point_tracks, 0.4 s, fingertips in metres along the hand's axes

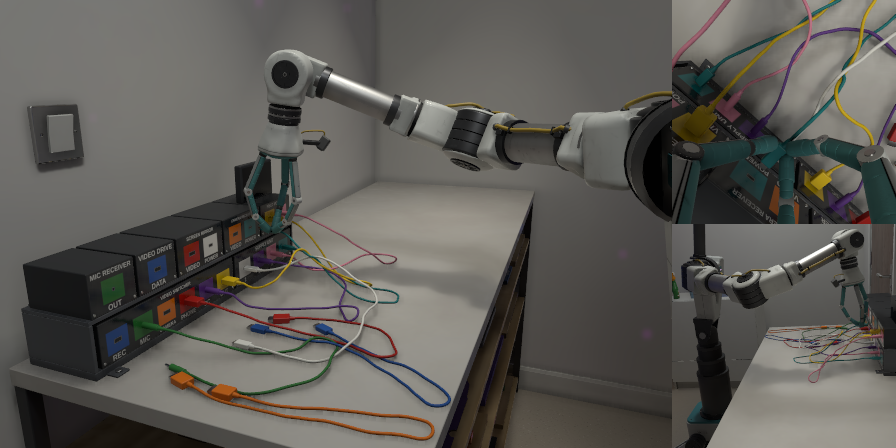R -121 6 1050, -13 93 34, -19 31 -93, 8, tips 0 -13 199, 5 6 197, -7 7 198. Base. Camera 393, -1 -97 -25
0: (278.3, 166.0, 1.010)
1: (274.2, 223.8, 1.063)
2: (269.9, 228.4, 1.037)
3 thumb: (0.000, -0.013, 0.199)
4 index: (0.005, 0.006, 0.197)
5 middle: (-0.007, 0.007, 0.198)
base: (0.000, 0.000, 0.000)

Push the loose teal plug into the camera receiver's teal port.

0: (272.8, 166.3, 1.012)
1: (270.3, 224.8, 1.062)
2: (267.2, 228.1, 1.043)
3 thumb: (0.000, -0.004, 0.196)
4 index: (0.002, 0.000, 0.194)
5 middle: (-0.003, 0.000, 0.195)
